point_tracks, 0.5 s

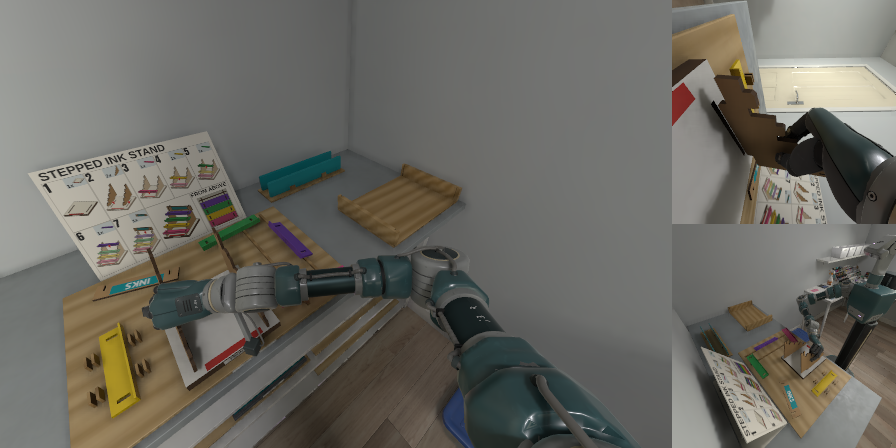R -338 168 519, -66 12 74, -72 17 -67, 0, tips 13 38 124, 22 51 126, 5 53 124, -10 43 57, -20 38 54. Base. Head -21 40. Camera 561, 0 -77 -64
0: (181.1, 314.6, 0.430)
1: (174.0, 304.1, 0.526)
2: (162.5, 307.9, 0.512)
3: (0.013, 0.038, 0.124)
4: (0.022, 0.051, 0.126)
5: (0.005, 0.053, 0.124)
6: (-0.010, 0.043, 0.057)
7: (-0.020, 0.038, 0.054)
base: (0.000, 0.000, 0.000)
head: (-0.366, 0.692)

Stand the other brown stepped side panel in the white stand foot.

0: (183.2, 315.9, 0.434)
1: (175.9, 305.1, 0.530)
2: (164.6, 308.9, 0.517)
3: (0.019, 0.071, 0.107)
4: (0.019, 0.033, 0.118)
5: (0.005, 0.039, 0.116)
6: (-0.010, 0.043, 0.056)
7: (-0.019, 0.038, 0.054)
head: (-0.364, 0.693)
